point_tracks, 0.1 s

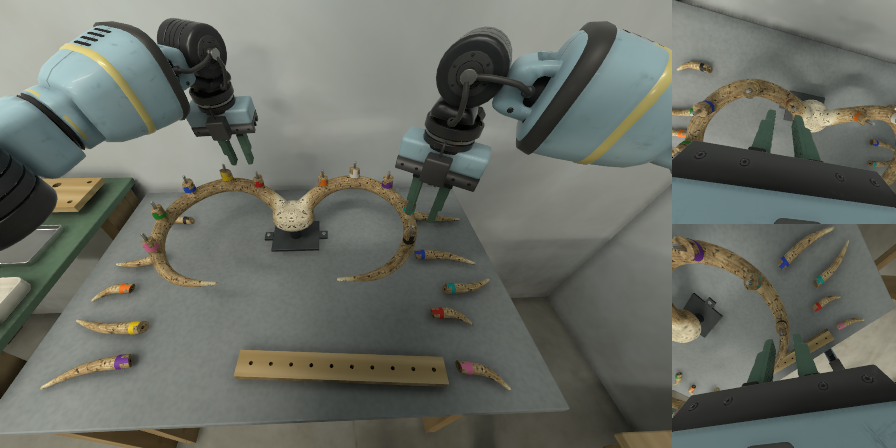R 141 -23 442, -6 72 69, 88 36 -30, 26. L -200 -140 571, 6 58 81, 100 -6 -3, 24. Base. Head 0 46. Camera 535, 0 -70 -72
0: (446.0, 141.0, 0.359)
1: (407.4, 204.5, 0.449)
2: (434.8, 214.1, 0.435)
10: (216.8, 103.5, 0.473)
11: (250.6, 156.0, 0.570)
12: (229.9, 157.4, 0.572)
base: (0.000, 0.000, 0.000)
head: (-0.002, 0.798)

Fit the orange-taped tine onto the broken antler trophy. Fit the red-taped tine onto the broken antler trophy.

0: (467.5, 140.0, 0.351)
1: (415.8, 203.0, 0.440)
2: (452.6, 219.4, 0.420)
10: (191.8, 98.6, 0.459)
11: (236.6, 153.2, 0.554)
12: (206.8, 159.0, 0.551)
